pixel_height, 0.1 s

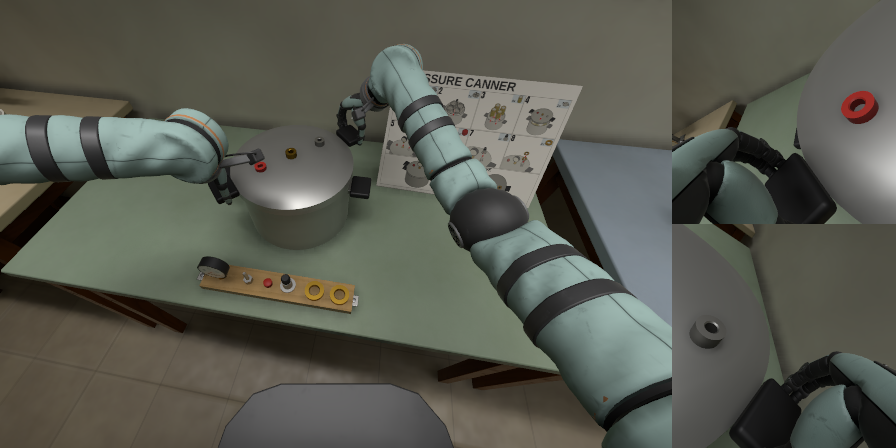R 37 394 541, -1 100 1, -56 -1 83, 53, tips 13 7 104, 17 73 105, 4 73 105. L -229 396 363, 0 100 1, 55 1 -84, 54, tips 13 -7 105, 17 -74 105, 4 -74 105. Base. Head 0 45. Camera 576, 0 82 57, 100 0 0

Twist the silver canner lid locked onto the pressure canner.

R354137181500511500485t498541488i500472495m501484497 L219184178500512500486t501466492i499523497m500514498 B500500500
